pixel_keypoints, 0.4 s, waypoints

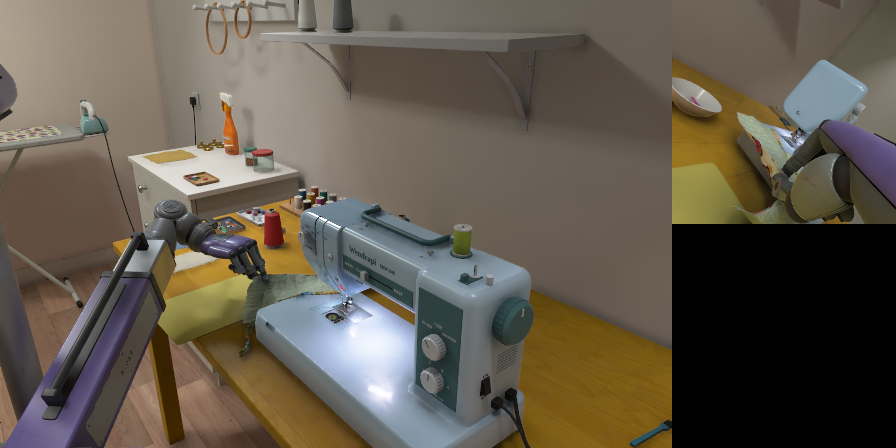R -161 118 1112, 48 87 13, 78 -36 -50, 0, tips 20 52 117, 16 63 122, 6 35 85, -8 29 71, -16 30 62. Camera 579, -2 -93 -37

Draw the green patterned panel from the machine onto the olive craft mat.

R388505514413579518420576519t499518490i505471489m500499497r500498494l500500495
